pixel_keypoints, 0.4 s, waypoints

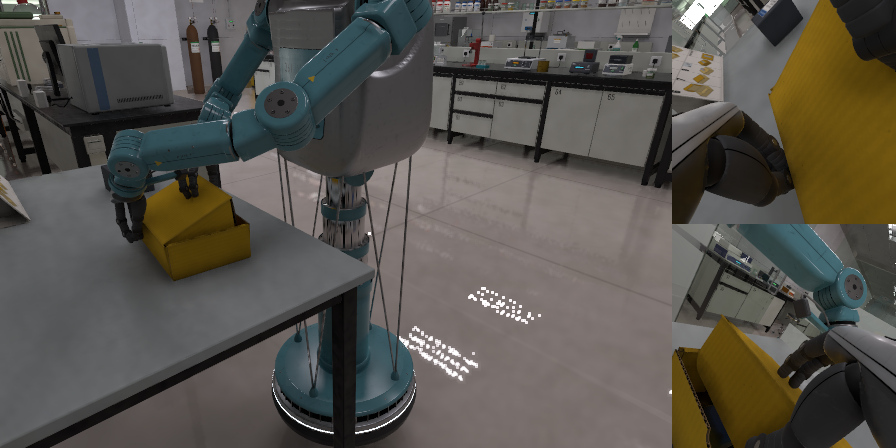R -294 -68 973, 11 99 -4, -28 -1 -96, 65, tips 16 6 124, 22 87 125, 4 87 125. L -419 23 928, 0 91 41, 70 29 -66, 0, tips 12 -49 122, 21 -46 124, 3 -50 125. Base. Camera 1247, -1 -91 -41

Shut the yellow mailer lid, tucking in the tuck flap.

R372380515386460511366457520t497503500i499498501m500499500 L290434500t505484493i498511495m502507496 B500500500
